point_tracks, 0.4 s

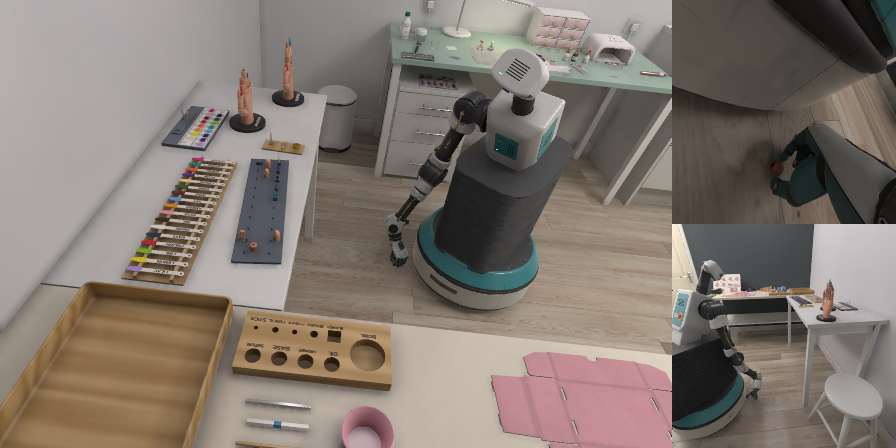R 293 189 2074, -28 69 67, 65 65 -40, 14, tips 15 26 124, 16 68 126, 6 43 74, -10 40 66, -21 39 60. Base. Camera 1516, 8 -74 -66
0: (403.9, 245.4, 1.994)
1: (392.0, 258.9, 2.081)
2: (396.9, 263.6, 2.067)
3: (0.015, 0.026, 0.124)
4: (0.016, 0.068, 0.126)
5: (0.006, 0.043, 0.074)
6: (-0.010, 0.040, 0.066)
7: (-0.021, 0.039, 0.060)
base: (0.000, 0.000, 0.000)

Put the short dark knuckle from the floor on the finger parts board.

0: (403.7, 246.1, 1.997)
1: (391.8, 259.5, 2.085)
2: (396.6, 264.2, 2.071)
3: (0.015, 0.026, 0.125)
7: (-0.021, 0.039, 0.059)
